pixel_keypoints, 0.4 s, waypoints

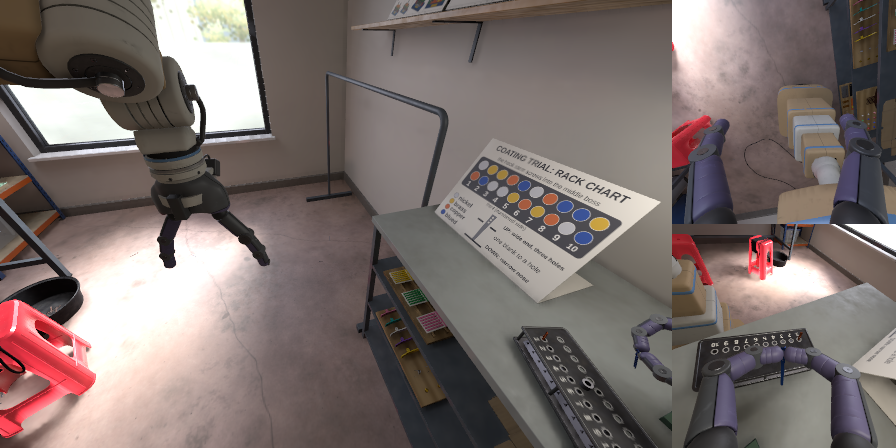R 462 197 379, -77 24 59, 30 -68 67, 0, tips 0 -9 130, 0 7 131. L -191 57 392, 0 81 59, 100 -2 3, 126, tips 0 75 146, 0 -74 147. Base. Head -2 36. Camera 1335, 0 -81 -59

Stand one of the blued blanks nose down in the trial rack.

R824672698723659632721644630t500504497i500492496 L354453499426550500334553500 B500500500
